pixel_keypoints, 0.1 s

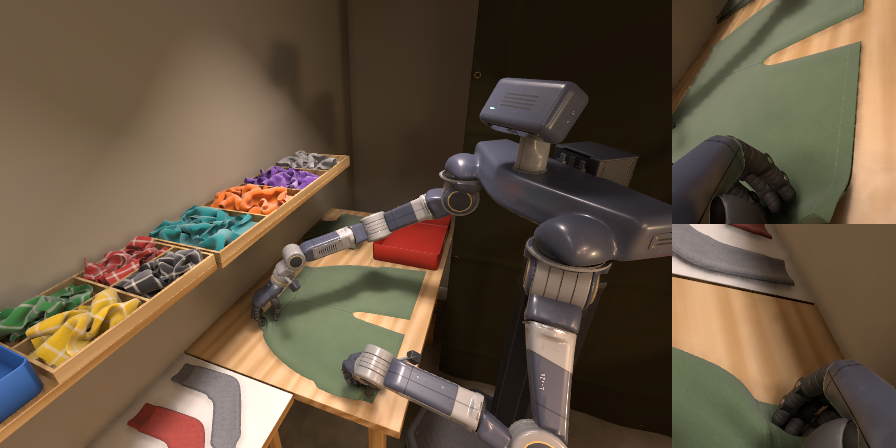R -224 319 1131, 6 89 45, -93 21 -31, 25, tips 15 26 124, 21 68 126, 4 64 125, -12 64 122, -28 63 109. L 80 423 888, 6 89 46, 24 43 -87, 28, tips 15 -24 125, 21 -68 126, 4 -67 125, -12 -64 122, -28 -62 109. Base. Camera 801, -6 -89 -46

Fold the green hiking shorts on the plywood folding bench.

R428598502439639500429644503t500504500i500494500m500495500r500494500l500495500 L527689505531748509527730499t500494500i500506500m500505500r500505500l500504500 B500500500
